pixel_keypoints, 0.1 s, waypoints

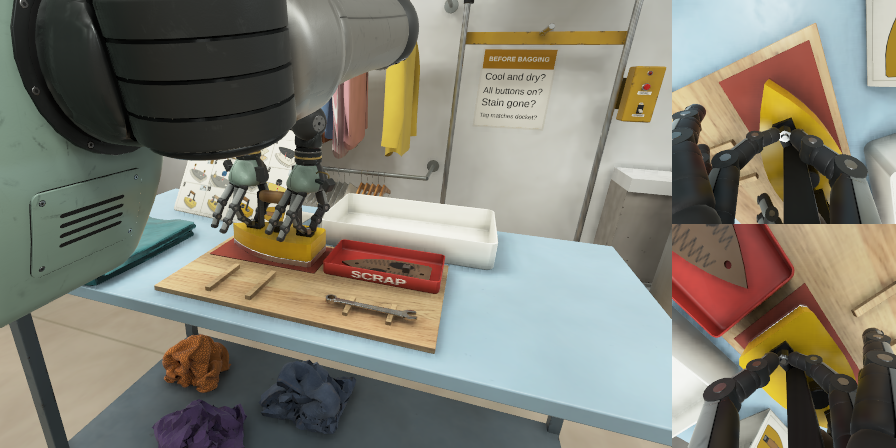R -65 4 905, -3 94 35, -78 20 -59, 9, tips 0 -14 145, 23 86 142, 0 12 146, -23 89 140. L -203 -15 948, -1 94 35, 72 -23 65, 9, tips 0 15 144, 23 -85 141, 0 -11 146, -23 -89 140. Base. Camera 417, 3 -94 -35

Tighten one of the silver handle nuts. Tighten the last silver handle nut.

R471425500474499498468502502t500501500i500501499m500500501r500501500 L413417500420488498413491503t500499500i500498499m500501500r500500499 B500499500
